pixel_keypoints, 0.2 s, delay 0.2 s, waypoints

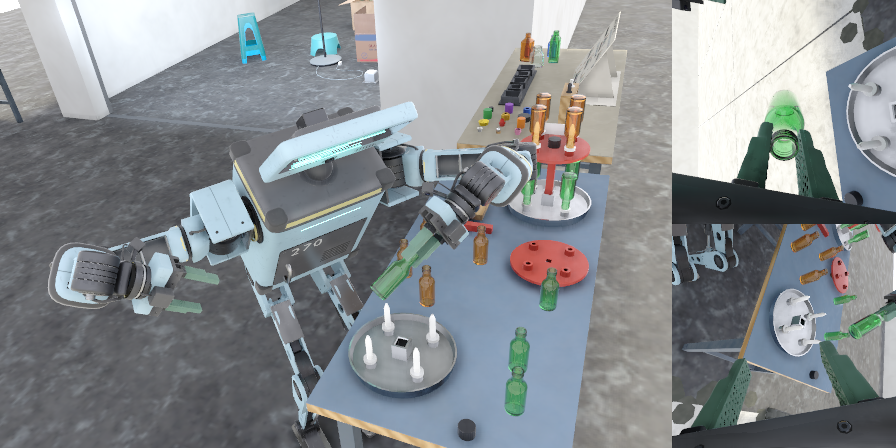R -259 136 1104, 75 24 62, 52 -78 -33, 66. L 154 68 1148, -69 72 -3, 52 52 67, 22. Base. Camera 995, -11 -83 -54

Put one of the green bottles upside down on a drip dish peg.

R349599472407618469415562459 L579496483533549455530539469 B500500500
